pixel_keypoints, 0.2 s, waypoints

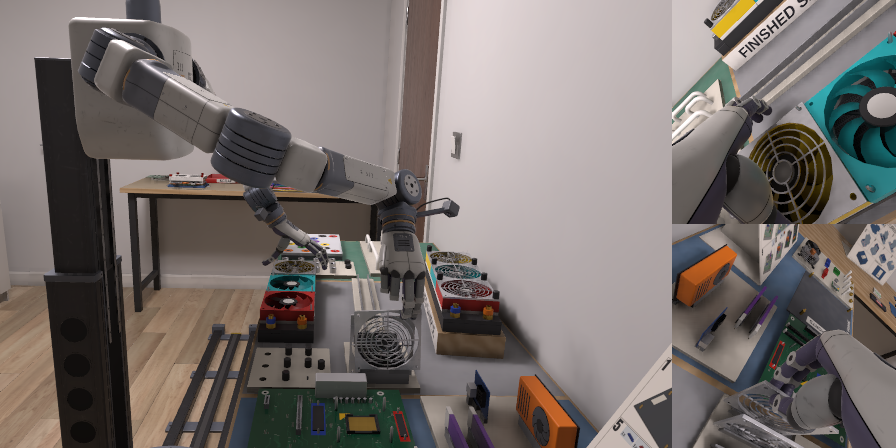R 127 153 887, -3 97 23, 4 23 -97, 0, tips 15 39 124, 23 53 125, 7 53 126, -10 41 58, -22 40 53. L -114 125 1393, -6 97 23, -100 -6 0, 96, tips 15 36 107, 21 -129 108, 4 -129 109, -13 -130 106, -30 -122 87. Base. Camera 1299, 3 -97 -22

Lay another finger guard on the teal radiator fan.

R576497490570593490572600490t502516494i498493497m498492495r500501499l500501499 L461485492438546492480550492t500499500i500500500m500499500r500500500l500498497 B500500500
